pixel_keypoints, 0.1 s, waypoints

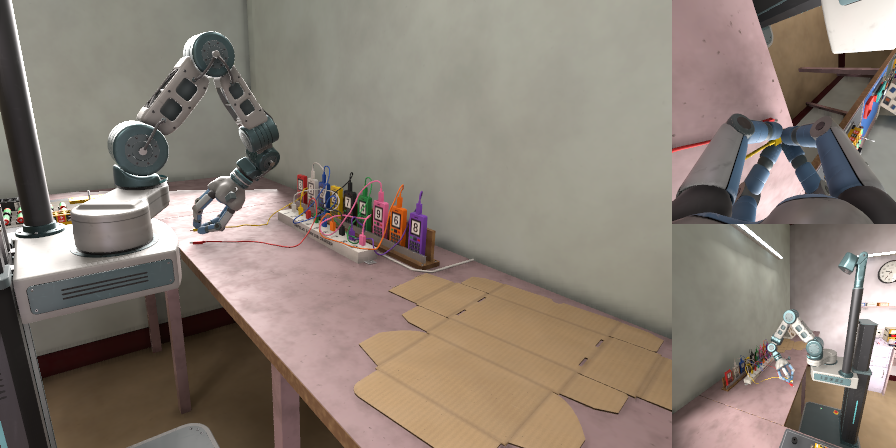R -374 3 1207, -68 73 9, -63 -65 42, 6, tips 0 -16 156, 8 0 152, 0 9 152, -17 0 156. Base. Camera 416, 1 -95 -30

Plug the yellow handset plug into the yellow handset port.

R397430505376486509372481506t500514493i486500491m500486491r524500486 B500500500
